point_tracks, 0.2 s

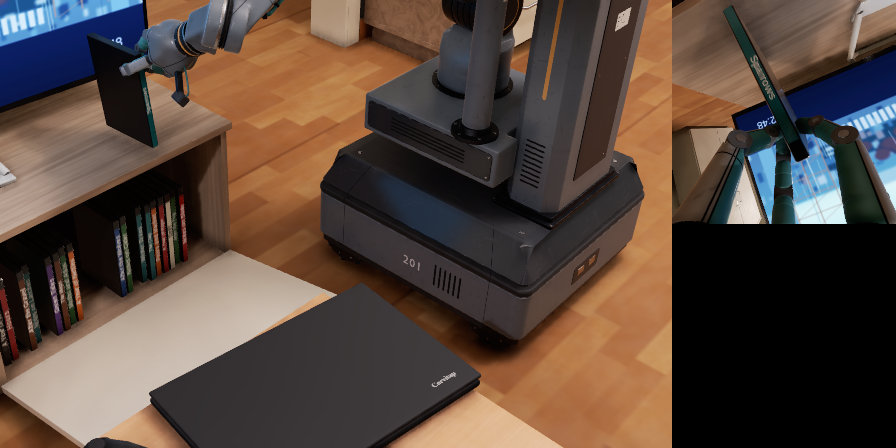R -344 -281 1693, -69 13 72, -67 -49 -56, 7, tips 0 -6 146, 18 12 146, -6 2 145. Camera 1327, 3 -81 -59
0: (177.0, 44.2, 1.607)
1: (143.6, 66.4, 1.701)
2: (131.6, 57.6, 1.686)
3: (0.000, -0.006, 0.146)
4: (0.018, 0.012, 0.146)
5: (-0.006, 0.002, 0.145)

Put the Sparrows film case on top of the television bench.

0: (177.4, 44.6, 1.608)
1: (146.3, 68.6, 1.704)
2: (129.3, 55.9, 1.683)
3: (0.000, 0.016, 0.131)
4: (-0.010, -0.006, 0.127)
5: (0.020, -0.012, 0.123)
